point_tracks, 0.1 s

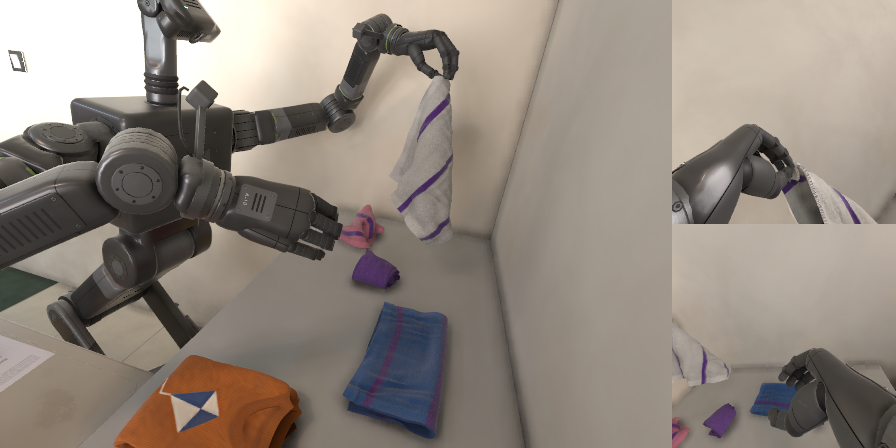R -36 -4 509, 30 25 92, 93 15 -34, 40, tips 15 19 124, 21 74 126, 4 74 126, -13 74 122, -28 76 109. L 229 -319 787, 40 91 -7, -62 33 71, 0, tips 15 -43 122, 21 -59 125, 4 -59 126, -13 -53 122, -27 -54 109. Base. Camera 1304, 9 -91 -40
0: (269.3, 192.1, 0.399)
1: (290.2, 217.5, 0.520)
2: (328.9, 223.7, 0.499)
3: (0.015, 0.019, 0.124)
4: (0.021, 0.074, 0.126)
5: (0.004, 0.074, 0.126)
6: (-0.013, 0.074, 0.122)
7: (-0.028, 0.076, 0.109)
10: (417.7, 27.1, 0.796)
11: (437.1, 78.5, 0.794)
12: (444.9, 72.7, 0.780)
13: (0.015, -0.043, 0.122)
14: (0.021, -0.059, 0.125)
15: (0.004, -0.059, 0.126)
16: (-0.013, -0.053, 0.122)
17: (-0.027, -0.054, 0.109)
base: (0.000, 0.000, 0.000)

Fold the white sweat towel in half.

0: (269.2, 192.1, 0.399)
1: (290.1, 217.4, 0.520)
2: (328.9, 223.7, 0.499)
3: (0.015, 0.020, 0.124)
5: (0.004, 0.074, 0.125)
6: (-0.013, 0.075, 0.122)
10: (417.6, 27.1, 0.796)
11: (437.1, 78.4, 0.794)
12: (444.8, 72.7, 0.780)
13: (0.017, -0.059, 0.115)
14: (0.020, -0.047, 0.121)
15: (0.004, -0.051, 0.123)
